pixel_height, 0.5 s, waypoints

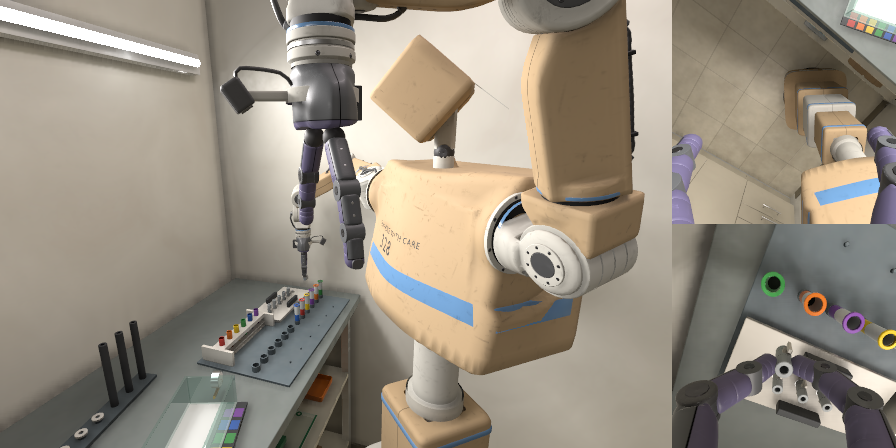R -129 526 1276, 0 100 -3, 5 -3 -100, 8, tips 0 -13 145, 0 12 146. L -12 92 337, 0 100 0, -33 0 94, 126, tips 0 75 146, 0 -74 147. Base. Camera 646, 0 25 97, 100 1 0

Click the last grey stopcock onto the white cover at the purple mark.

R291279078501500500492t500510496i500486493 L324228554500500500500 B500500500
